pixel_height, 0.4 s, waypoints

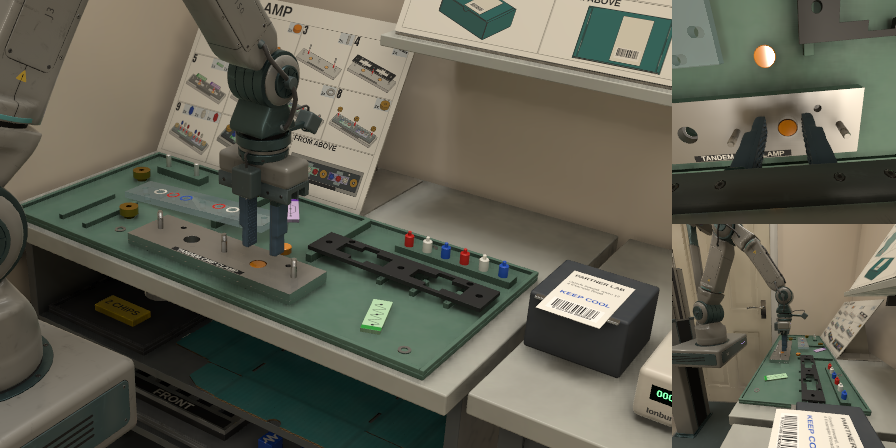R -72 567 1177, 1 100 0, 82 -1 -57, 34. Camera 620, 2 42 91, 100 -4 0

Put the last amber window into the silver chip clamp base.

R283227045
